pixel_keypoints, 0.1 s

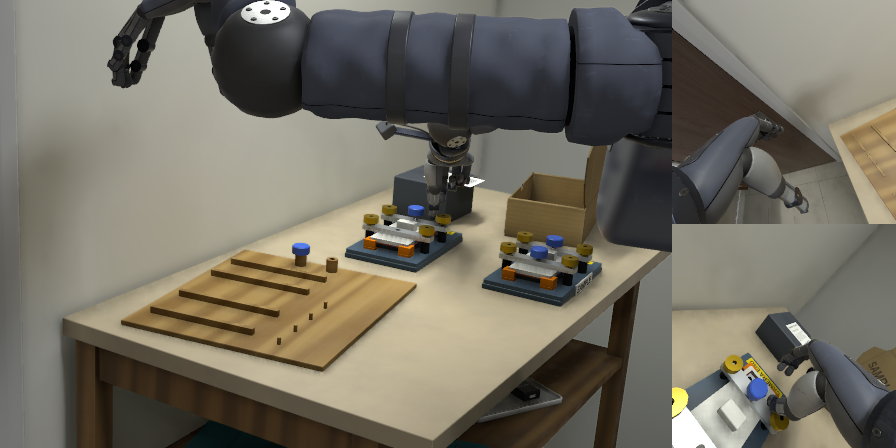R 170 -35 1910, -3 88 48, 13 -47 87, 39, tips 18 20 125, 24 73 125, 7 73 125, -10 40 66, -21 39 59. L -178 -162 1262, -6 96 29, 95 14 -27, 96, tips 15 12 123, 21 -106 124, 4 -106 125, -13 -107 122, -28 -104 102. Base. Camera 578, 6 -96 -29

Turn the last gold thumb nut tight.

R620373502613479504615458501t498502500r500500500l501500500 L345132500 B500500500
